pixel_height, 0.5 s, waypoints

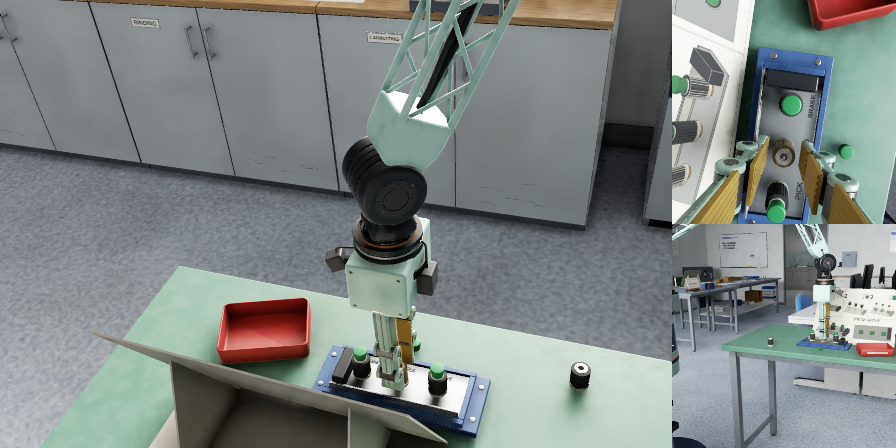R 1 856 720, 0 100 0, 36 0 93, 40. Camera 921, -7 63 78, 99 11 0

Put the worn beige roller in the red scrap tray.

R397362065500500499460
